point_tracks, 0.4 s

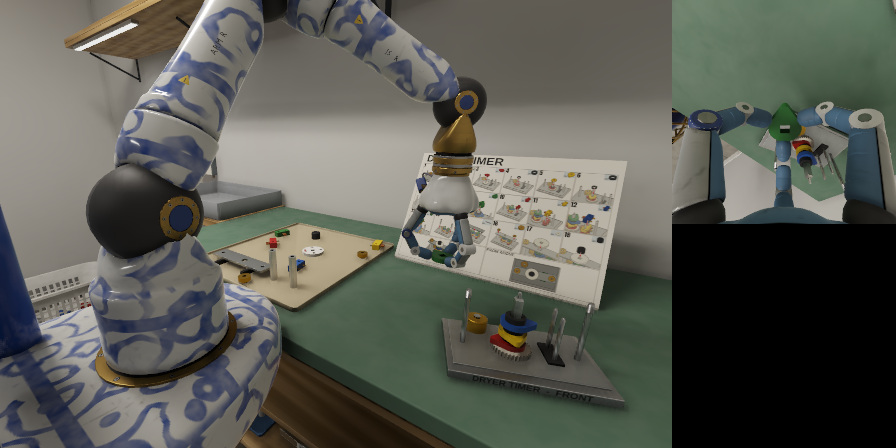R 182 63 529, 0 95 30, 96 9 -28, 33, tips 0 -23 132, 22 12 132, -22 12 132. Base. Camera 320, 0 -96 -29
0: (448.1, 190.7, 0.493)
1: (424.4, 257.4, 0.536)
2: (456.6, 261.1, 0.522)
3: (0.000, -0.023, 0.132)
4: (0.022, 0.012, 0.132)
5: (-0.022, 0.012, 0.132)
base: (0.000, 0.000, 0.000)

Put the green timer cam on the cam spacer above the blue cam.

0: (506.6, 193.2, 0.414)
1: (475.7, 269.5, 0.463)
2: (512.4, 278.6, 0.435)
3: (0.000, -0.023, 0.131)
4: (0.020, 0.011, 0.131)
5: (-0.019, 0.011, 0.130)
